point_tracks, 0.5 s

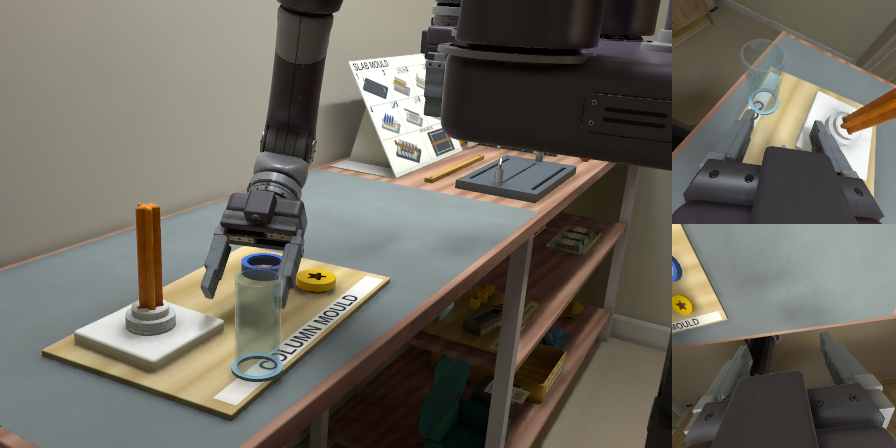R 177 -191 1147, -5 95 31, 49 -25 83, 94. L -107 77 841, -19 82 -54, -98 -12 17, 77. Base. Camera 410, 5 -95 -31
0: (452.2, 26.8, 1.110)
1: (431.5, 108.0, 1.100)
2: (457.4, 100.4, 1.195)
10: (268.8, 206.7, 0.906)
11: (205.0, 283.4, 0.849)
12: (283.6, 294.2, 0.832)
base: (0.000, 0.000, 0.000)

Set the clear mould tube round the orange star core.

0: (452.0, 26.8, 1.111)
1: (431.4, 108.0, 1.100)
2: (457.2, 100.5, 1.195)
10: (292.6, 226.3, 0.888)
11: (229.7, 306.4, 0.832)
12: (310.7, 317.5, 0.815)
